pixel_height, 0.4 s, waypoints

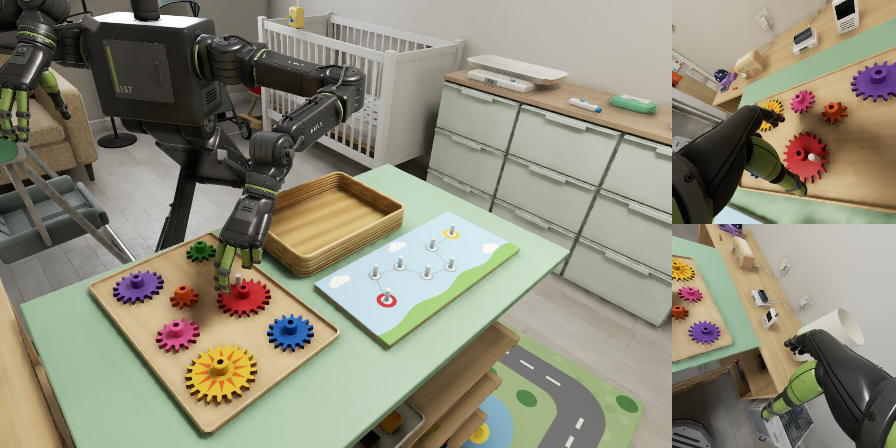R -538 321 786, 0 100 0, -18 0 -98, 96, tips 15 -12 123, 21 106 124, 4 106 125, -13 107 122, -28 104 102. L -154 518 626, -2 100 0, 35 1 94, 96, tips 15 12 123, 24 -105 124, 6 -106 125, -10 -40 66, -22 -39 60. Camera 605, 3 55 83, 100 -5 0

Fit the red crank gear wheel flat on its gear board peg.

R043123284 L241268083500500499500t500500500i500500500m500500500r500500500l500500501
